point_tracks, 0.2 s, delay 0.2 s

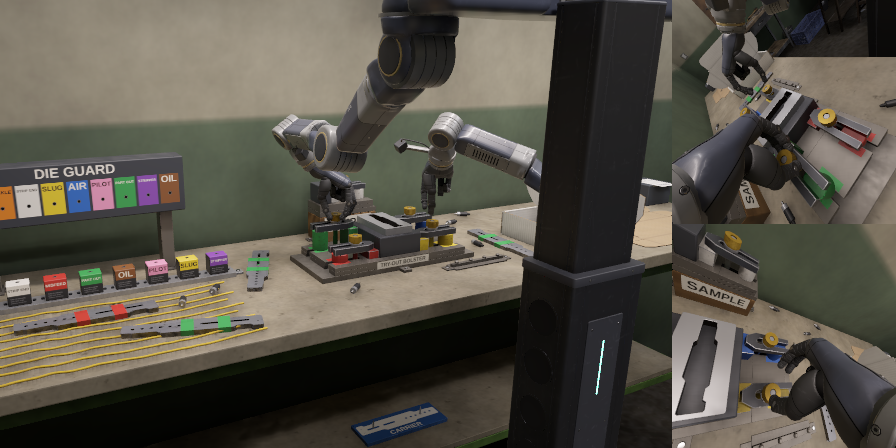R 241 -44 1578, 0 96 27, 3 -27 96, 42, tips 15 18 124, 24 75 126, 6 75 125, -10 40 66, -21 39 59. L 1 -24 1556, 0 97 26, -100 2 -6, 18, tips 25 -29 124, 25 -60 125, 7 -65 126, -10 -42 56, -22 -42 51. Base. Camera 518, 1 -96 -27
0: (430.7, 159.6, 1.546)
1: (430.1, 208.8, 1.548)
2: (427.2, 203.0, 1.608)
3: (0.015, 0.018, 0.124)
4: (0.024, 0.075, 0.126)
5: (0.006, 0.075, 0.125)
6: (-0.010, 0.040, 0.066)
7: (-0.021, 0.039, 0.059)
10: (335.3, 166.7, 1.525)
11: (328.0, 213.7, 1.555)
12: (343.1, 213.4, 1.557)
13: (0.025, -0.029, 0.124)
14: (0.025, -0.060, 0.125)
15: (0.007, -0.065, 0.126)
16: (-0.010, -0.042, 0.056)
17: (-0.022, -0.042, 0.051)
base: (0.000, 0.000, 0.000)

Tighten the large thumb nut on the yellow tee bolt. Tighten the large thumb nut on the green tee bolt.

0: (420.6, 146.9, 1.581)
1: (424.5, 194.9, 1.586)
2: (412.8, 189.9, 1.641)
3: (0.015, 0.018, 0.125)
6: (-0.010, 0.040, 0.065)
10: (335.4, 163.2, 1.526)
11: (323.3, 210.1, 1.556)
12: (347.3, 209.8, 1.560)
13: (0.017, -0.015, 0.124)
14: (0.024, -0.077, 0.125)
15: (0.007, -0.077, 0.125)
16: (-0.010, -0.041, 0.059)
17: (-0.022, -0.041, 0.053)
